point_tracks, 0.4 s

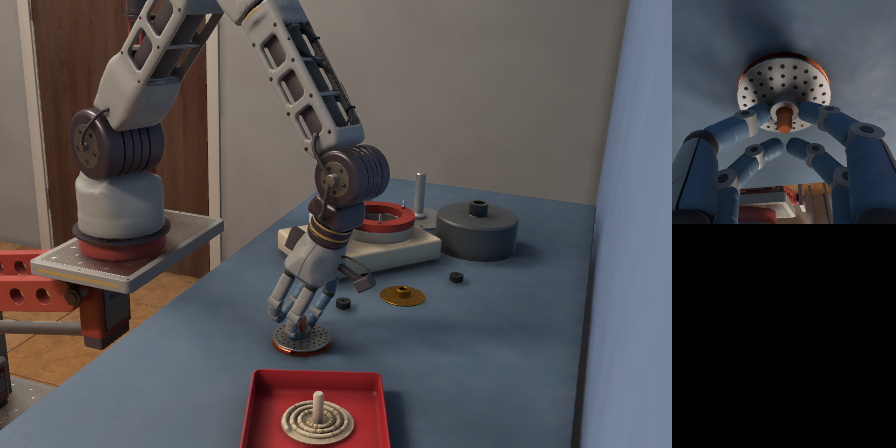R -63 140 1123, -34 81 47, -49 28 -83, 22, tips 18 -18 147, 18 20 147, -18 9 144, -18 -8 144. Camera 551, 4 -94 -34
0: (318.9, 253.4, 1.067)
1: (299.7, 312.8, 1.141)
2: (284.5, 323.6, 1.106)
3: (0.018, -0.018, 0.147)
4: (0.018, 0.020, 0.147)
5: (-0.018, 0.009, 0.144)
6: (-0.018, -0.008, 0.144)

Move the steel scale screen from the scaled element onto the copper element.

0: (319.0, 253.2, 1.067)
1: (300.4, 312.2, 1.142)
2: (283.9, 324.0, 1.105)
3: (0.018, -0.020, 0.146)
4: (0.018, 0.022, 0.147)
5: (-0.018, 0.011, 0.144)
6: (-0.018, -0.011, 0.144)
